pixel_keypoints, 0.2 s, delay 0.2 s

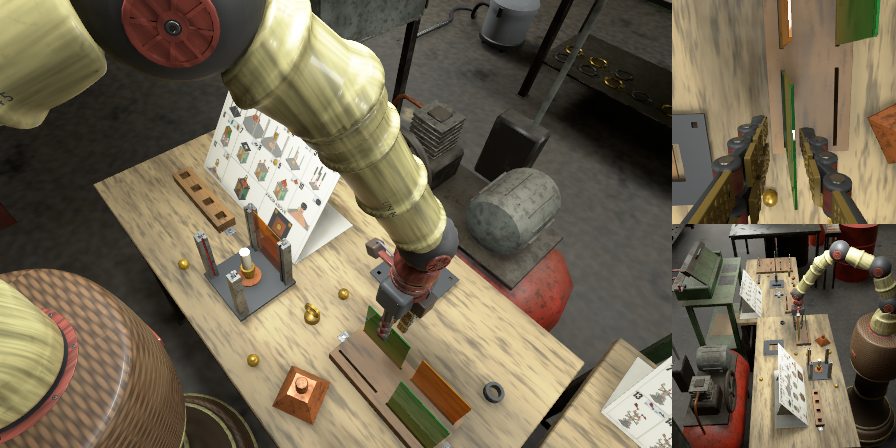R 103 190 774, -6 61 79, -75 49 -44, 28. Camera 863, 6 -61 -79

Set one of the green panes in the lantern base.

R566605500558646492551655508
